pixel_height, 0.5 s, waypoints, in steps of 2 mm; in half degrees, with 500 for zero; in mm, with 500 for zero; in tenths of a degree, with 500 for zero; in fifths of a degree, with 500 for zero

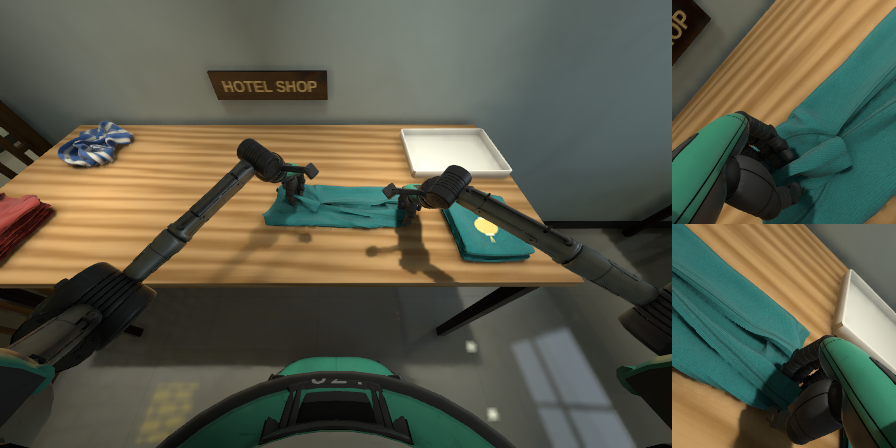R 193 493 395, 0 100 -7, 0 7 100, 23, tips 15 28 124, 21 66 125, 4 66 125, -12 66 122, -28 67 109. L -116 476 455, -1 100 -5, -23 -6 -97, 23, tips 15 -28 124, 21 -66 125, 4 -66 125, -13 -66 121, -27 -68 109. Base. Head 0 48. Camera 1323, 0 80 60, 100 0 0

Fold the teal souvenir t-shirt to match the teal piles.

R401202418534499500503t500498500i500501500m500501500r500502500l501502500 L303178428534501492502t500501500i500499500m500499500r500499500l500499500
